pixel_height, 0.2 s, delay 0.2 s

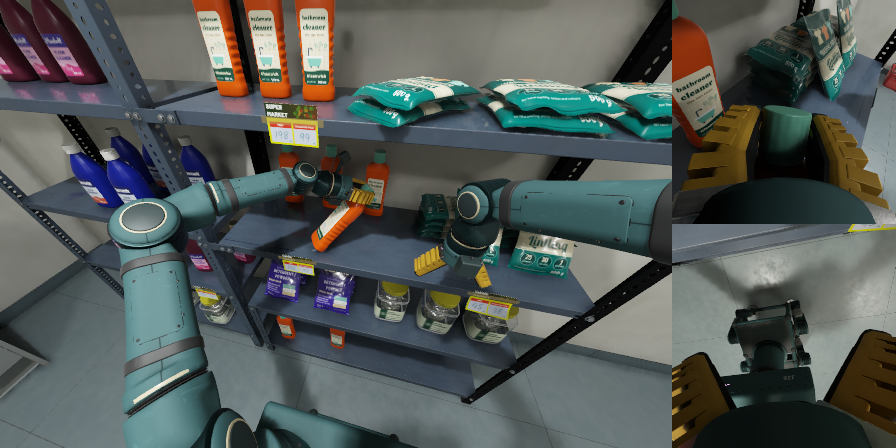R 243 401 300, 0 100 0, 97 0 -24, 87. L 90 360 578, 91 36 22, 24 -1 -97, 34. Camera 553, 0 64 77, 100 0 0

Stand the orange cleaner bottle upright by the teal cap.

R447276152500500500500 L345184224508501468469
